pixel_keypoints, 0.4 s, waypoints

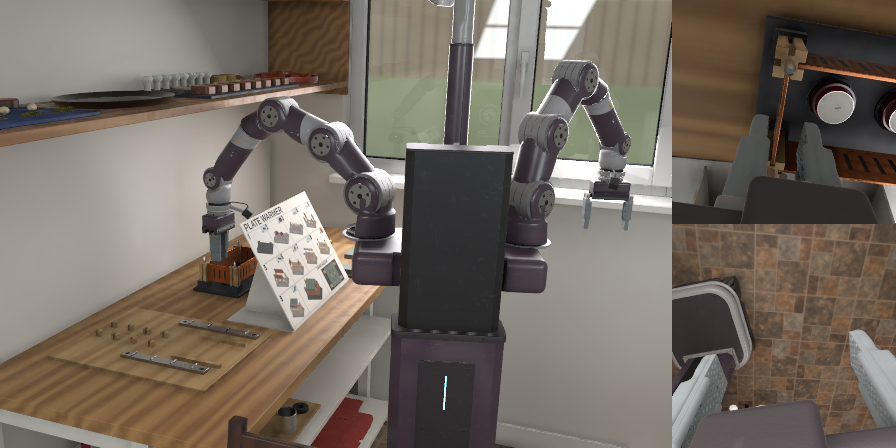R 739 1 1923, -2 97 26, 100 4 -8, 94. L -330 88 1985, -3 96 26, 40 -23 89, 24. Base. Camera 717, 2 -97 -26

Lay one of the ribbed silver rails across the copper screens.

R771435500745498500787500500 L381471511392527515372536506 B500500500
